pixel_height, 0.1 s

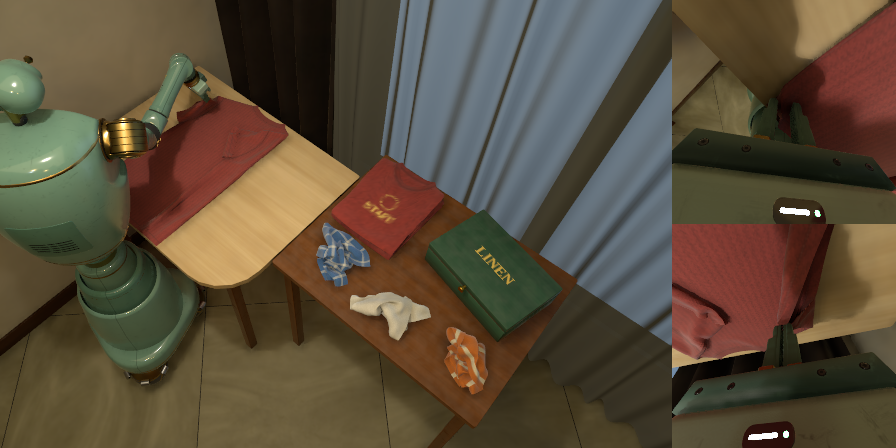R -480 1508 1531, 21 95 22, -75 1 67, 2. L -846 1600 1180, 0 100 0, 100 0 -2, 19. Base. Camera 1615, 1 84 54, 100 -2 0

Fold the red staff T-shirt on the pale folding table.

R205097107500500500499 L098184012500500500497
